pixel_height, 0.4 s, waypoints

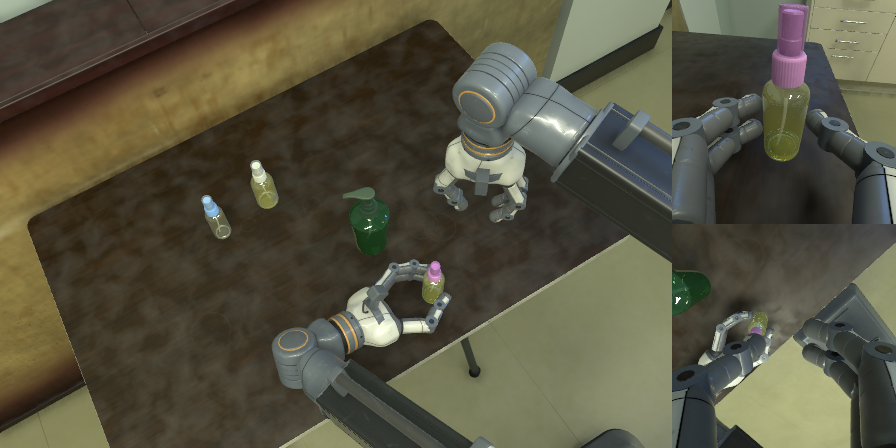R 126 762 442, 4 100 1, 98 -4 -21, 30, tips 0 -24 145, 12 23 147, -12 23 147. L 67 945 401, 82 24 52, 54 -1 -84, 34, tips 0 26 145, 12 -25 146, -12 -26 146. Camera 983, -8 87 48, 100 9 0

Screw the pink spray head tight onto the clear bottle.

R478203221500500500501t500500500i500500500m500500500 L430286038500500500514t500508500i500493500m500493500
